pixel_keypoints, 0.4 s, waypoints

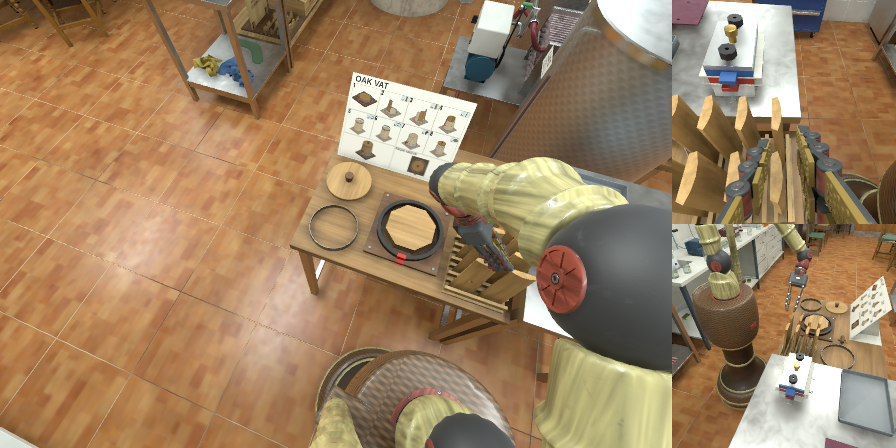R 400 83 748, 63 59 51, -34 80 -50, 27. Base. Camera 1759, 0 -44 -90

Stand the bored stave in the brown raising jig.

R640508534660536534657563530 B500500500
